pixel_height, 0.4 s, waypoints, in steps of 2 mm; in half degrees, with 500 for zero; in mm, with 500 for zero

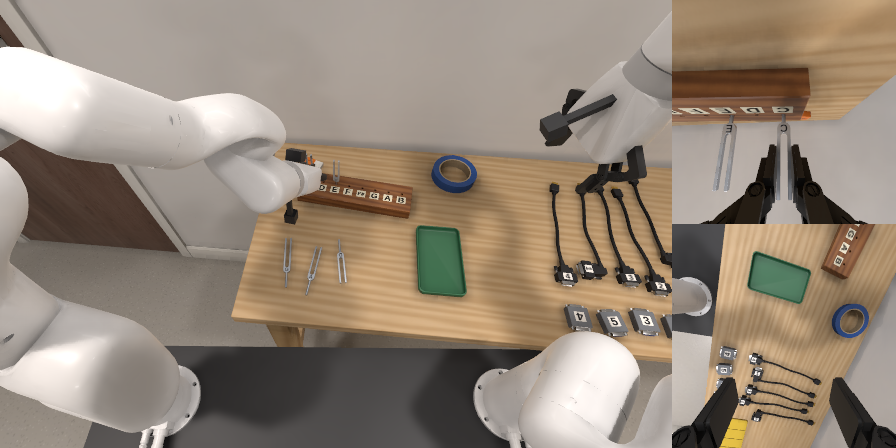R 376 399 389, -8 100 5, -18 -7 98, 89. L -70 601 560, 18 63 76, -97 0 24, 14. Camera 1495, 0 83 56, 100 0 0

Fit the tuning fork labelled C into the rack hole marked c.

R571161548 L305170445500500500525
